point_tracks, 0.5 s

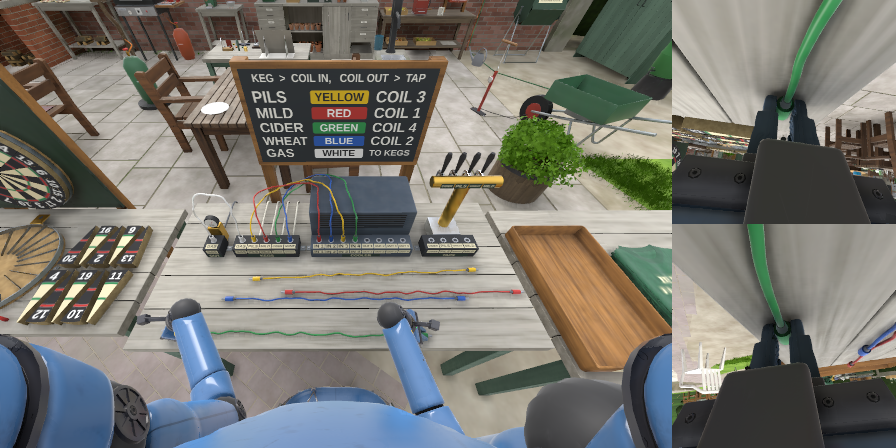R 288 372 806, 60 52 61, 2 -77 64, 15. L -561 360 815, -60 50 62, -2 77 -64, 16. Base. Head 0 50. Camera 877, 0 -64 -77
0: (405.6, 324.5, 0.733)
1: (421.8, 339.3, 0.795)
2: (419.6, 328.2, 0.817)
10: (177.0, 320.2, 0.740)
11: (167.8, 334.6, 0.804)
12: (172.6, 323.4, 0.827)
base: (0.000, 0.000, 0.000)
head: (-0.001, 0.880)

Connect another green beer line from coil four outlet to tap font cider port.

0: (408.1, 321.7, 0.717)
1: (422.2, 334.6, 0.786)
2: (421.1, 328.2, 0.799)
10: (173.5, 318.1, 0.724)
11: (166.9, 330.1, 0.795)
12: (169.5, 323.8, 0.807)
head: (0.000, 0.880)
